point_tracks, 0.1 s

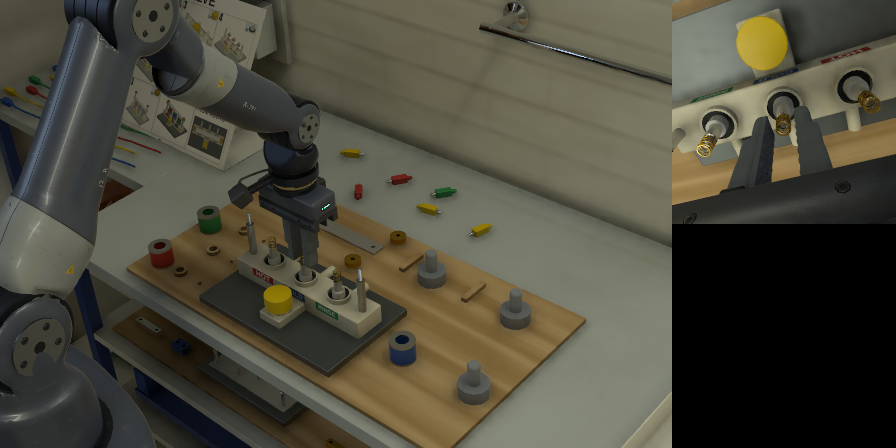R -47 43 1520, 7 81 58, -73 -35 58, 20. Base. Camera 1768, -7 -82 -57
0: (294.6, 183.7, 1.451)
1: (312.6, 257.7, 1.509)
2: (292.8, 247.5, 1.532)
base: (0.000, 0.000, 0.000)

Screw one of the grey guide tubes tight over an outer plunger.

0: (294.5, 180.5, 1.448)
1: (312.5, 254.7, 1.506)
2: (292.7, 244.6, 1.529)
